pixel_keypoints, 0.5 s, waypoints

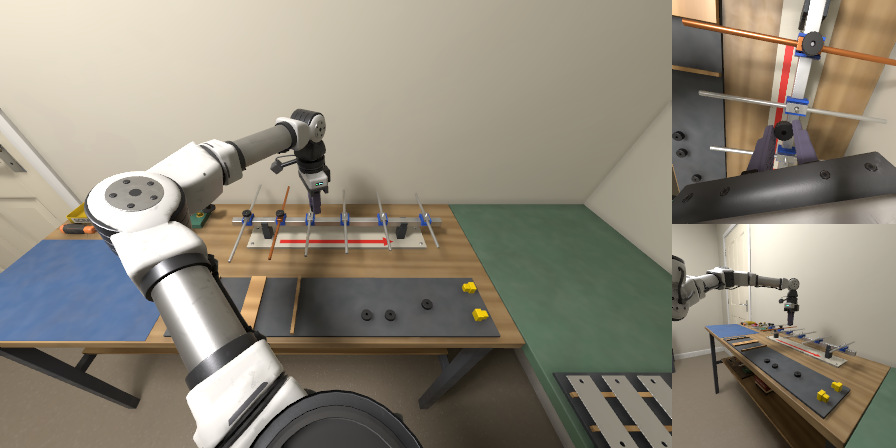R -60 -50 690, 1 75 66, -38 -61 70, 24. Base. Head 0 42. Camera 1367, 0 -74 -67

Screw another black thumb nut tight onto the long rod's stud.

R473413538479473543474464528 B500500500
